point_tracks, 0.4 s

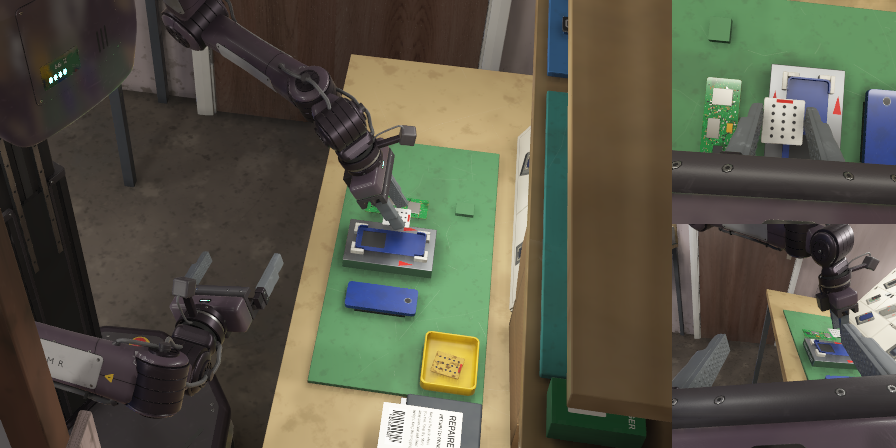R -142 57 1560, 32 -64 69, 91 1 -41, 110. L 104 -21 1766, 47 65 60, -15 73 -67, 40. Base. Camera 1369, 3 -67 -74
0: (206.0, 318.9, 1.477)
1: (200.9, 260.3, 1.587)
2: (278.0, 262.7, 1.534)
10: (364.9, 161.7, 1.695)
11: (395.4, 223.7, 1.746)
12: (399.2, 197.8, 1.787)
base: (0.000, 0.000, 0.000)

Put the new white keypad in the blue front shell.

0: (206.1, 318.9, 1.477)
1: (201.1, 260.3, 1.587)
2: (278.1, 262.7, 1.534)
10: (340.7, 179.4, 1.692)
11: (371.9, 240.2, 1.746)
12: (376.0, 215.7, 1.783)
